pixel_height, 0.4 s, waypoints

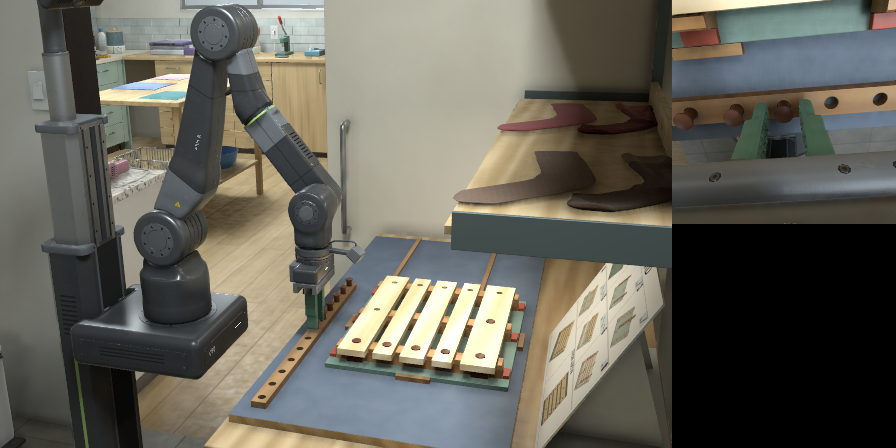R -51 638 1395, 0 100 0, -30 0 -95, 27. Base. Camera 685, -1 30 95, 100 2 0

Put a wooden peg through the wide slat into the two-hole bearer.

R315318046500500500473 B500500500
